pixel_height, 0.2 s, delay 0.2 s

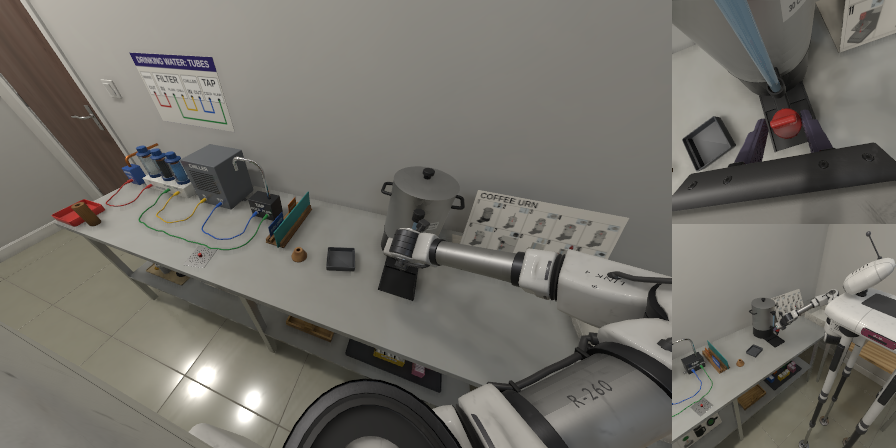R 219 556 452, 27 82 51, 89 0 -46, 47. Base. Camera 715, 0 68 74, 100 0 0

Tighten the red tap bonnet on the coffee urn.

R405256158500427499500 B500500500
